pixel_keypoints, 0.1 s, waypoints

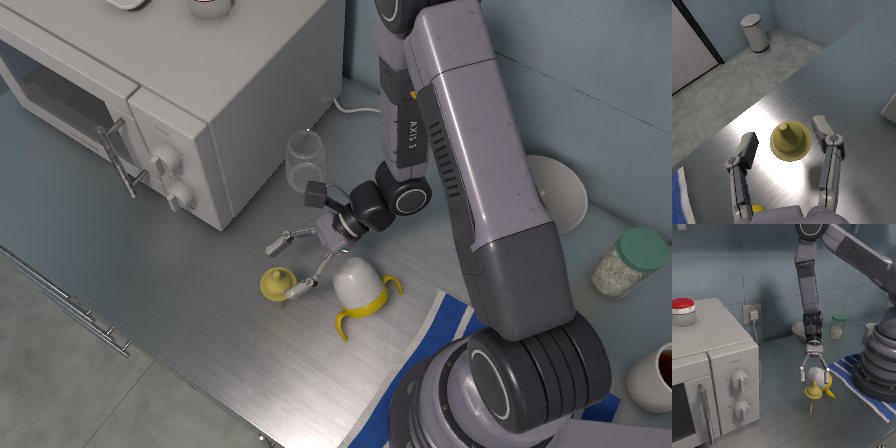R -69 62 809, -77 56 29, -43 -80 41, 56. Camera 874, 2 -47 -88

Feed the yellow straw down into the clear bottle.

R512496502451591510438549494
